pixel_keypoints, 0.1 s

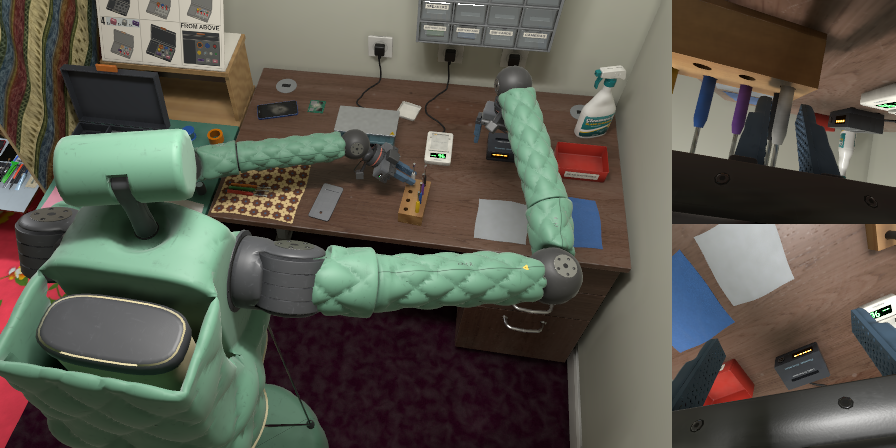R 440 -217 1669, 5 59 81, -92 -29 26, 110. L 228 -141 1870, 83 44 34, 18 -80 57, 23. Base. Camera 1673, -5 -59 -81

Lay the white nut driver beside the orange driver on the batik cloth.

R668330500 L542401500574425497574433504 B500500500
